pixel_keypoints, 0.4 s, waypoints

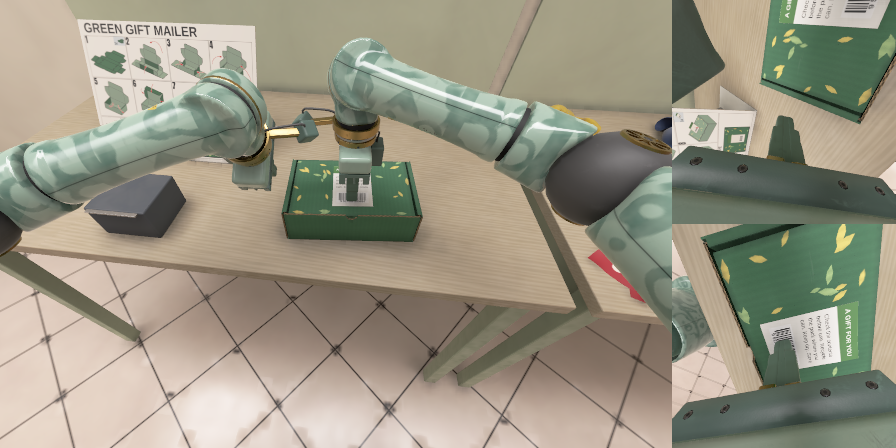R 30 -57 519, 0 63 77, 3 -77 63, 0. L -123 -101 514, 0 10 100, -4 99 -10, 0. Base. Camera 1227, 0 -65 -76

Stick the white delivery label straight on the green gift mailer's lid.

R518360481515452482515442483 L414382503433428501434408502 B500500500
